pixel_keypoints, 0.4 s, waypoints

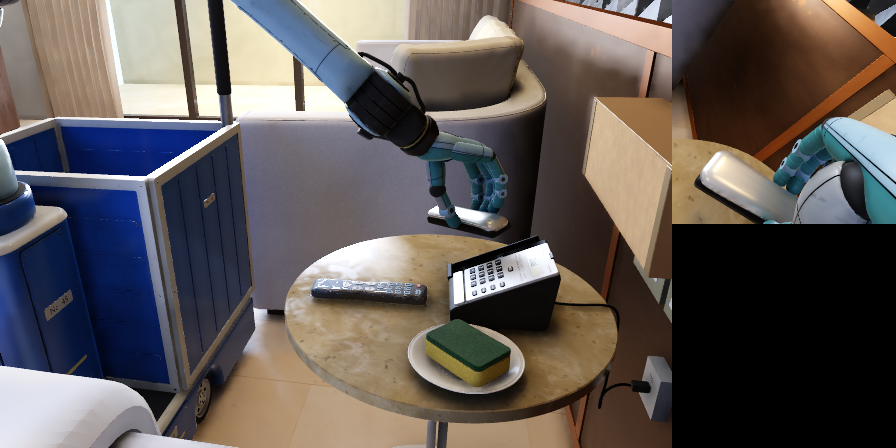R 221 -23 945, 29 90 33, 83 -41 38, 37, tips 17 27 148, 25 82 149, 5 83 149, -15 83 145, -33 79 130. Camera 1013, -2 -92 -40

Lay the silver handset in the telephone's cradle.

R617381472635490465643472476t501516496i499491498m500496499r500498499l500501500
